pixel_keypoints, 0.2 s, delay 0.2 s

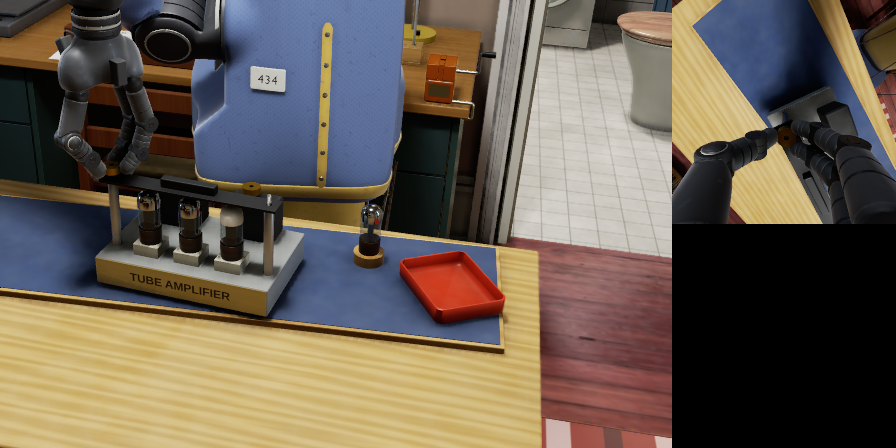R -305 -85 1217, -4 87 49, 70 -32 63, 14, tips 0 -19 176, 15 18 178, -15 18 177. Camera 725, 5 -87 -49

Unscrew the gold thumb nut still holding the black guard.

R268276500274408501277398498t500513494i500491497m500492497
